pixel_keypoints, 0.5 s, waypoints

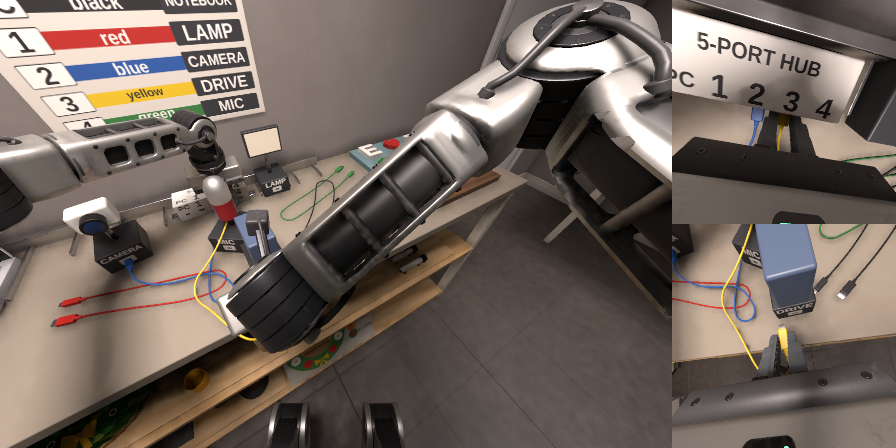R -113 107 374, -32 23 92, 83 -40 39, 11. L -289 -58 603, -6 61 79, 87 -36 34, 17. Base. Head 0 46. Camera 421, 0 -70 -72

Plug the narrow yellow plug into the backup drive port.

R466622500448615506458605494 L373402466399455473381463468 B500500500 E499500
